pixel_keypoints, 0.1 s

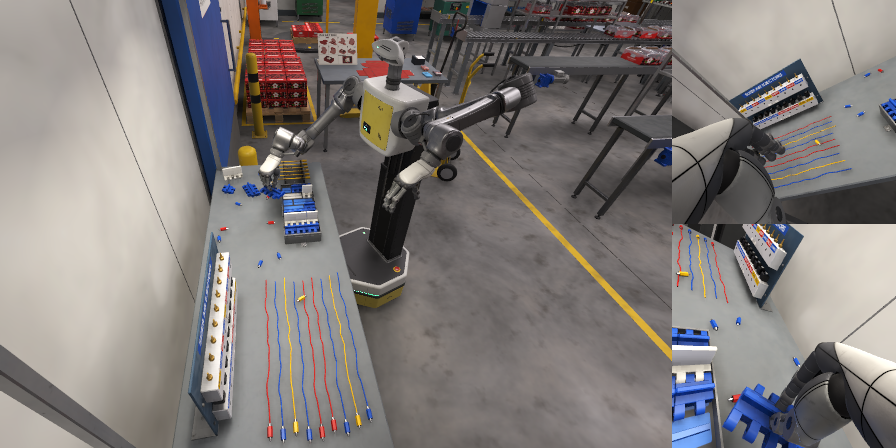R -295 -166 1504, -7 74 67, -58 51 -63, 0, tips 17 40 134, 18 59 135, 7 49 69, -11 47 61. L 217 -79 1083, -6 73 68, 86 -31 41, 104, tips 9 10 133, 25 -112 135, 6 -113 135, -11 -113 131. Base. Camera 1066, 5 -73 -68

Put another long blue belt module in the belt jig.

R437412499441444499439447498t502519493i503481492m500500500r500500500 L571417500578455500549471500 B500500500
